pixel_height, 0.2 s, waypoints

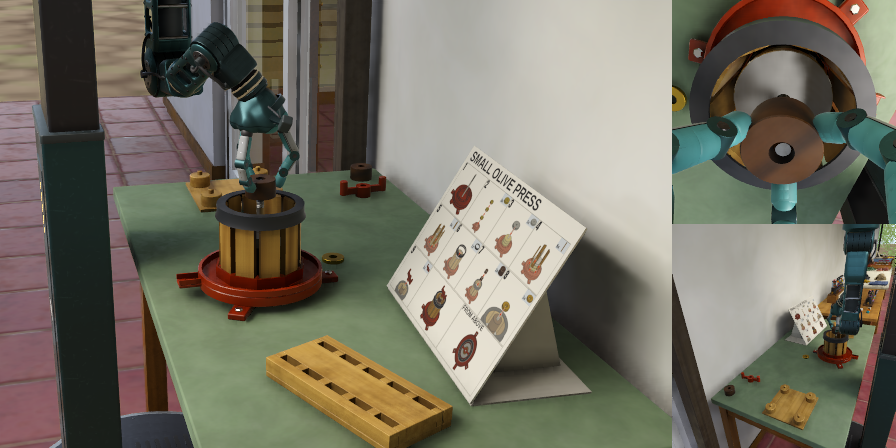R -120 517 1606, 1 100 -1, -100 1 -6, 45, tips 0 -32 152, 26 15 152, -27 16 152. Base. Camera 723, 1 35 94, 100 -3 0

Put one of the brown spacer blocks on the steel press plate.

R259208151500500501486t500515495i482486491m518488492 B500500500
